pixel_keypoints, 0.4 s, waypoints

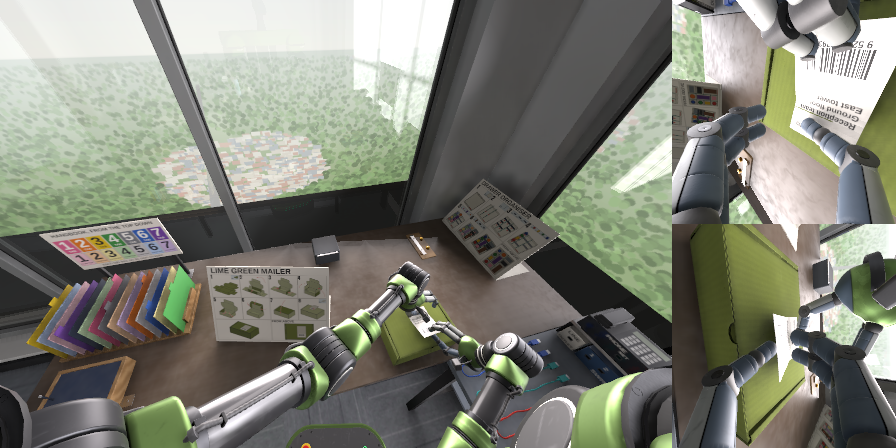R 333 366 752, -55 -10 83, -16 -96 -22, 15, tips 0 -16 146, 12 15 146, -12 15 146. L 327 305 822, 66 43 62, -68 69 24, 39, tips 0 28 145, 12 -28 147, -12 -28 146. Base. Camera 896, 0 -73 -69

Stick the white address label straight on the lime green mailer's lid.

R637695493599668493599659496t500500499i500500500m500500500 L571615510576635513595615505t500529501i500500499m500500500 B500500500
